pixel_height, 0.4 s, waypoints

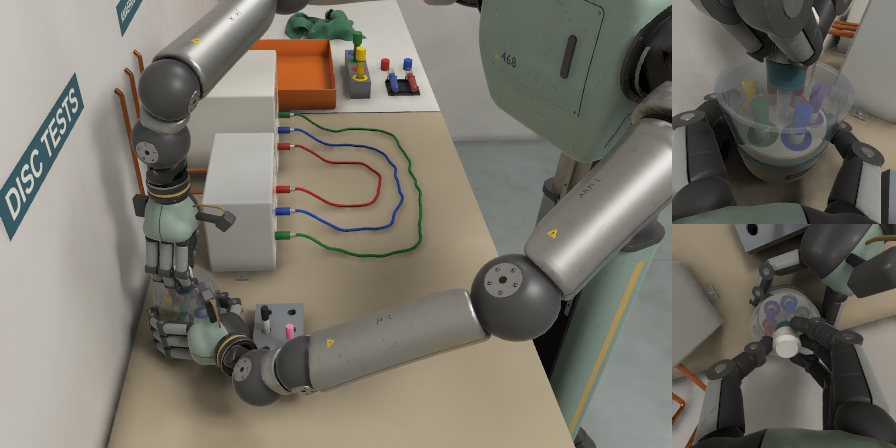R -228 662 725, -1 100 -1, -20 -1 -98, 27, tips 0 -20 144, 23 16 145, 0 24 147, -23 13 145. L -228 752 724, -59 25 77, 80 1 60, 94, tips 0 54 145, 23 -55 146, 0 -58 147, -23 -59 147. Base. Camera 790, 1 62 79, 100 -2 0

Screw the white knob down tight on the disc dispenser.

R183270127499600500486t500506498i500500500m500488497r500502500 L189310038500500500485t500479499i500511501m500510501r500511501 B500500500
